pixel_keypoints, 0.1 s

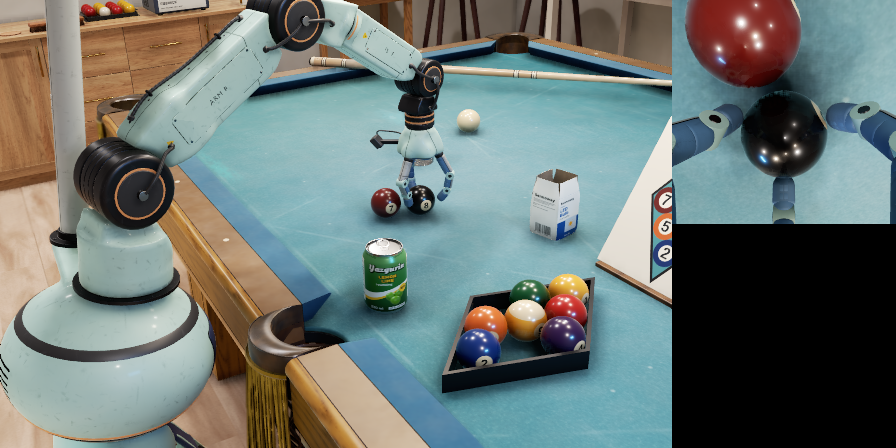R 179 -64 1564, 7 90 43, 68 -36 64, 66, tips 0 -40 147, 36 21 147, -36 21 147. Base. Camera 664, -6 -90 -42

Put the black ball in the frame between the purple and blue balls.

R582377501572466503594448500t500503500i495497500m505498500
